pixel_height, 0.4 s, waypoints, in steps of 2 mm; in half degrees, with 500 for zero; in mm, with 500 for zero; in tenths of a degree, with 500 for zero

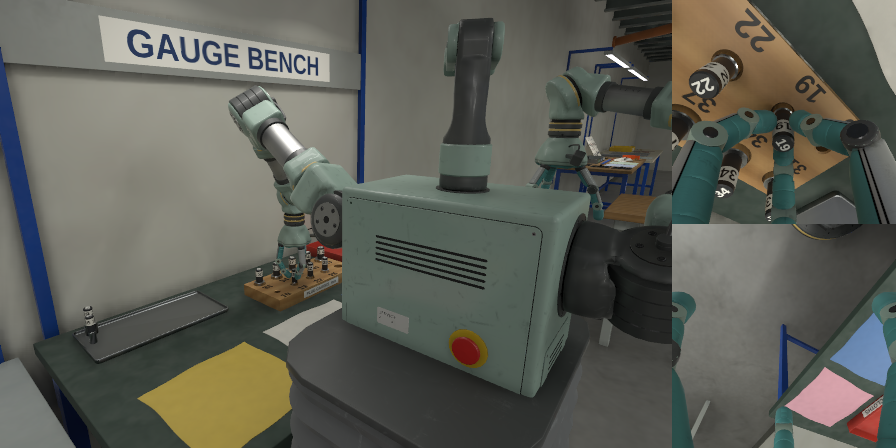R 466 191 832, 0 100 0, -75 0 66, 142, tips 0 -82 147, 71 41 147, -71 41 147. L -121 443 1085, -1 100 -1, 56 0 -83, 14, tips 0 14 146, 13 -8 146, -14 -9 147. Base. Camera 1372, 0 26 97, 100 0 0

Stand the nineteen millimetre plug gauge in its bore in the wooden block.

R552207591500500500500 L294272464500500500519t500510500i508496500m493496500 B500500500
